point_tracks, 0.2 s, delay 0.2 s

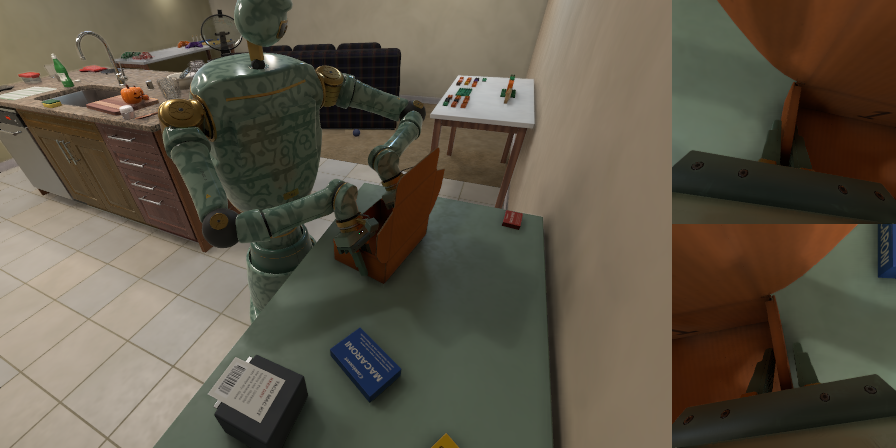R 84 117 853, 35 89 28, -60 44 -67, 26. L 239 -12 993, 47 85 23, -62 50 -60, 9. Base. Camera 638, -5 -80 -60
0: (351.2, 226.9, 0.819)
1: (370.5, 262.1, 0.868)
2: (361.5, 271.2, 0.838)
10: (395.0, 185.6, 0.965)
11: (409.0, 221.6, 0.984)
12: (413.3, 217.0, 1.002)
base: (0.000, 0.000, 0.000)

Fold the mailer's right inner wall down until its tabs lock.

0: (351.2, 227.8, 0.821)
1: (371.7, 263.1, 0.866)
2: (362.6, 272.2, 0.836)
10: (395.7, 186.4, 0.966)
11: (410.4, 221.7, 0.987)
12: (413.4, 218.5, 1.000)
